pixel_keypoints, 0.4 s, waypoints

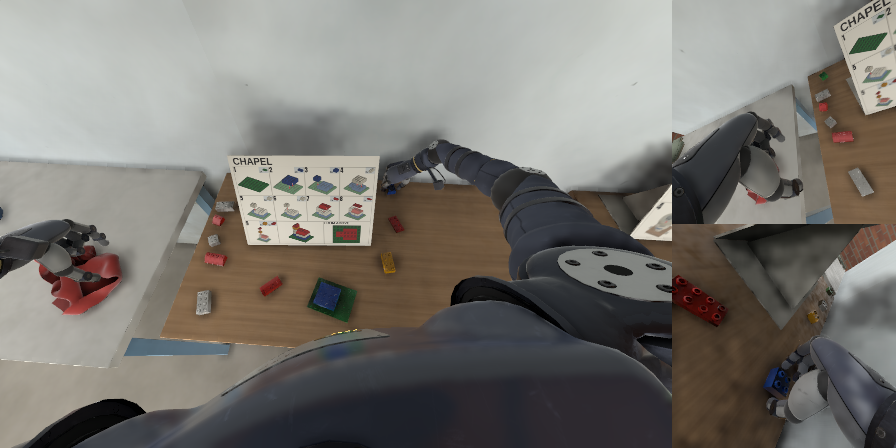R 215 -139 871, -3 30 95, -99 13 -8, 30, tips 15 16 124, 15 79 125, 6 43 74, -10 41 66, -22 39 60. L -459 66 430, 1 52 86, 29 82 -50, 39, tips 15 -9 125, 15 -84 125, 6 -43 75, -10 -40 66, -21 -39 59. Base. Head -17 60. Camera 705, 0 -50 -87

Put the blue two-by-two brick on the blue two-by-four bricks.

R563421501558445500550446502t500513500i500488500m500500500r500500500l500500500 L186502499t500500499m500500500r500500500l500500500 B500500500 E501500
